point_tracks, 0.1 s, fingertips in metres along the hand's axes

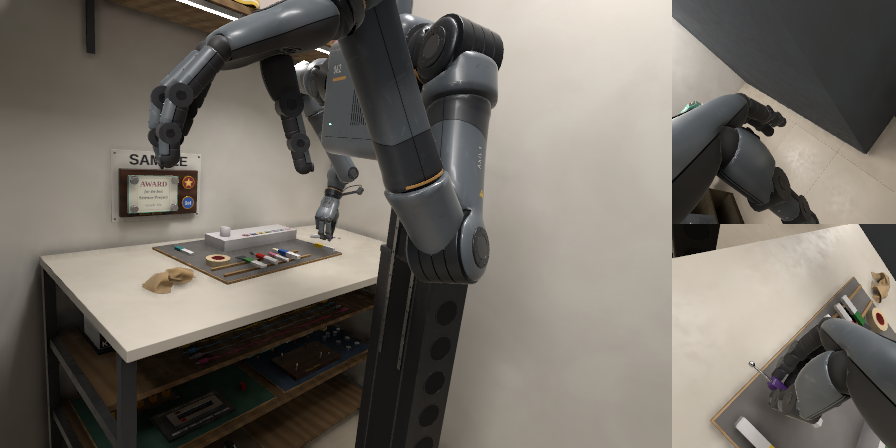R -26 42 1401, -4 90 44, -43 38 -82, 9, tips 17 33 123, 25 58 125, 6 59 125, -13 42 57. L -83 -61 341, -11 97 20, 89 1 46, 96, tips 17 13 122, 29 -106 123, 6 -107 125, -18 -107 121. Base. Camera 402, 11 -97 -20
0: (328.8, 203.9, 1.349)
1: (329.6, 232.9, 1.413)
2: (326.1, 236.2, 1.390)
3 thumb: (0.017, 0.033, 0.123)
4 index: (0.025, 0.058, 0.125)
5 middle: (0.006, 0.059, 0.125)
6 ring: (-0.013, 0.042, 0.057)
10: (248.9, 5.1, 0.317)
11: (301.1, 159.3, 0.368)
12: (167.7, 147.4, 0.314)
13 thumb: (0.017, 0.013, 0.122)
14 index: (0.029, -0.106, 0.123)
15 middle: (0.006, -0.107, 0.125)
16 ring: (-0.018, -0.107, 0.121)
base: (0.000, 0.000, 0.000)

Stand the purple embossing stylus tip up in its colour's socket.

0: (321.7, 202.9, 1.348)
1: (323.7, 229.7, 1.424)
2: (322.6, 232.8, 1.407)
3 thumb: (0.018, 0.045, 0.120)
4 index: (0.024, 0.052, 0.123)
5 middle: (0.006, 0.053, 0.122)
6 ring: (-0.013, 0.041, 0.057)
10: (249.3, 5.0, 0.317)
11: (301.5, 159.5, 0.367)
12: (167.9, 147.5, 0.314)
14 index: (0.029, -0.106, 0.124)
